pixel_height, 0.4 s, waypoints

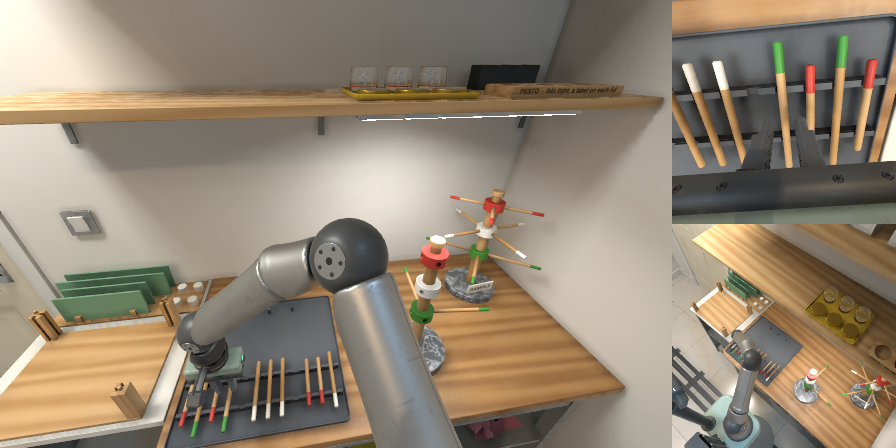R -261 662 365, -1 100 9, -99 0 -15, 23. Base. Head -9 30. Camera 724, 0 51 86, 100 0 0

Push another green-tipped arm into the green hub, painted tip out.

R229392023500500500500 B500500500
